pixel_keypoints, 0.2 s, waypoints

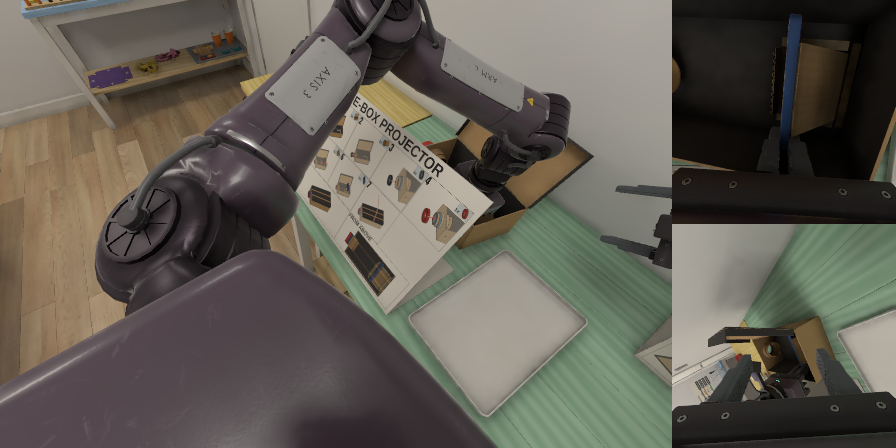R 461 -14 465, -14 -23 96, -9 97 22, 72. L 281 -30 678, -7 44 90, 34 85 -39, 8. Base. Head 54 54. Camera 1346, 0 -59 -81

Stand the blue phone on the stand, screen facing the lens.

R874516500 L643437499622490495613468503 B500500500 E500500
